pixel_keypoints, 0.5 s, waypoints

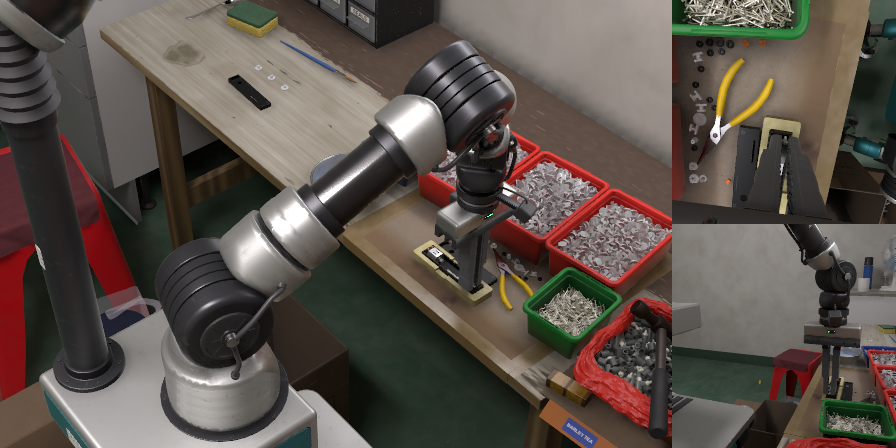R 214 87 1782, 1 74 67, -78 43 -46, 7. Camera 1304, -1 -74 -67

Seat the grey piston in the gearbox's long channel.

R636497501635575501625585502
